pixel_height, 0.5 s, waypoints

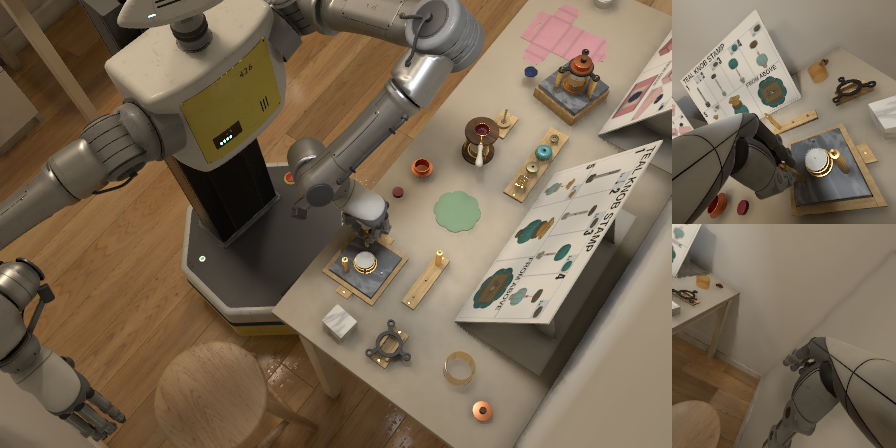R -488 1058 222, 0 100 0, 71 0 -70, 104, tips 9 -10 133, 25 112 135, 7 113 135, -11 113 131. L -35 1229 581, 0 100 0, -94 0 33, 3, tips 17 -39 134, 26 -57 136, 7 -58 134, -11 -46 60. Base. Camera 1301, -7 89 44, 100 8 0

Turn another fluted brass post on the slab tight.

R092394243500500500500 L366232072499617500497t499493498i499504499m500502499r500500501 B500500500
